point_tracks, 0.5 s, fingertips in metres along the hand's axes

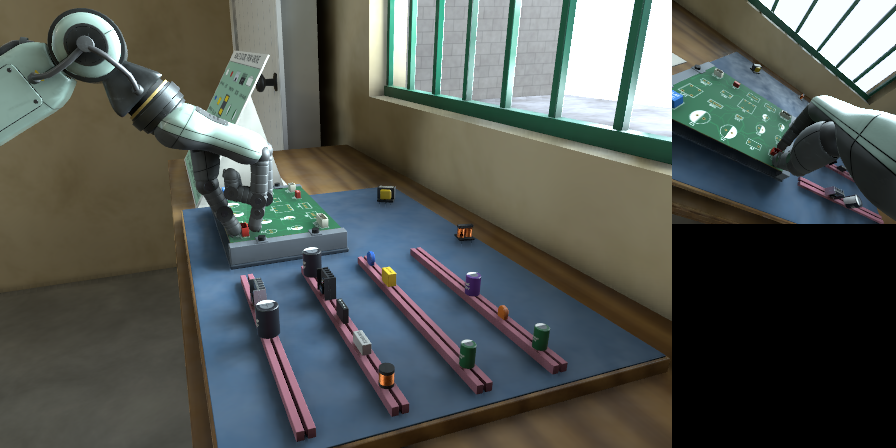R -120 -4 653, 11 92 39, 97 -18 17, 0, tips 20 41 150, 21 69 151, 8 53 78, -13 51 69. Base. Camera 291, -2 -94 -35
0: (226.0, 128.9, 0.607)
1: (235.6, 221.2, 0.651)
2: (251.2, 218.3, 0.655)
3 thumb: (0.020, 0.041, 0.150)
4 index: (0.021, 0.069, 0.151)
5 middle: (0.008, 0.053, 0.078)
6 ring: (-0.013, 0.051, 0.069)
base: (0.000, 0.000, 0.000)

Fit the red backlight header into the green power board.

0: (226.0, 129.1, 0.607)
1: (231.7, 222.0, 0.651)
2: (255.0, 217.7, 0.656)
3 thumb: (0.020, 0.035, 0.149)
4 index: (0.020, 0.075, 0.150)
5 middle: (0.008, 0.052, 0.082)
6 ring: (-0.013, 0.049, 0.075)
